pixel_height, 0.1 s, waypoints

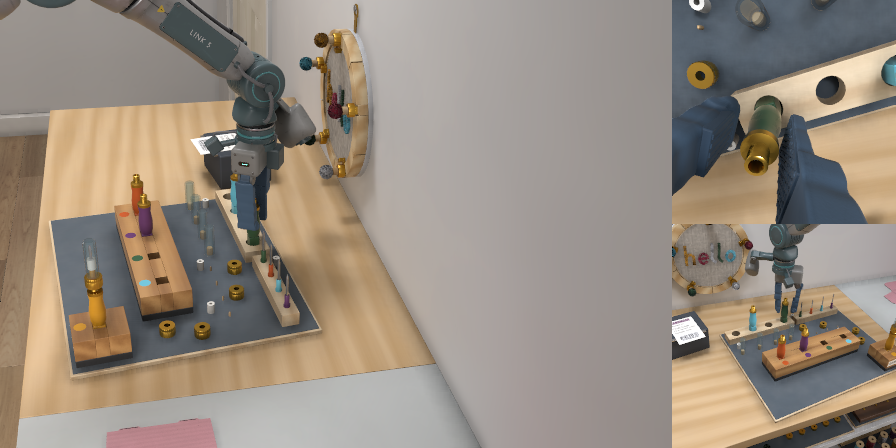R -108 742 1293, 0 100 0, 25 0 97, 33. Base. Camera 822, 2 51 86, 100 -4 0

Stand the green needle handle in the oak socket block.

R255219069500500500500 B500500500
